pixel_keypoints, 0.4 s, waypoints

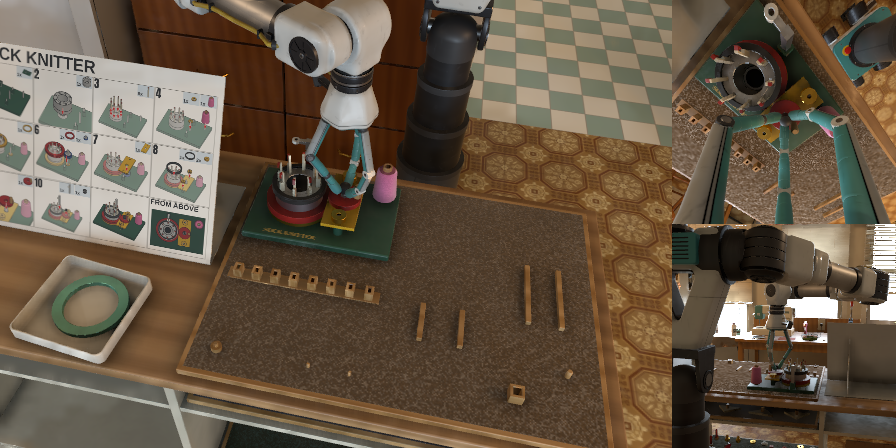R 14 -61 1020, -4 69 72, 99 -6 11, 11, tips 0 -11 198, 13 7 199, -9 6 199. Base. Camera 1583, 4 -69 -72

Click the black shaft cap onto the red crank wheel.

R511363504501449505513447504t500513495i480489491m518491493 B500500500
